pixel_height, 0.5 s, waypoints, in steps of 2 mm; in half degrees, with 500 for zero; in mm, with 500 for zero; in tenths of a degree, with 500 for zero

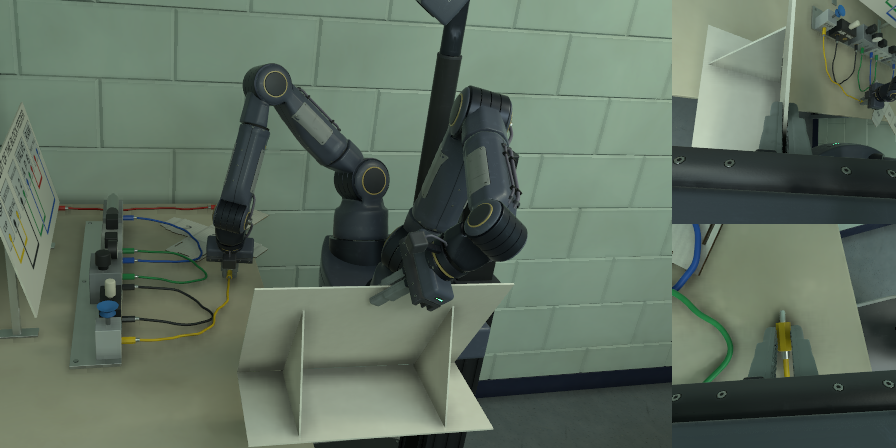R -172 921 1633, -3 90 44, 100 0 8, 13. L 129 587 1009, -65 71 28, -19 -50 85, 3. Base. Camera 1788, 4 42 91, 99 -10 0

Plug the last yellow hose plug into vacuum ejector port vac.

R212262461499448500487 L378294601501500500497 B500500500
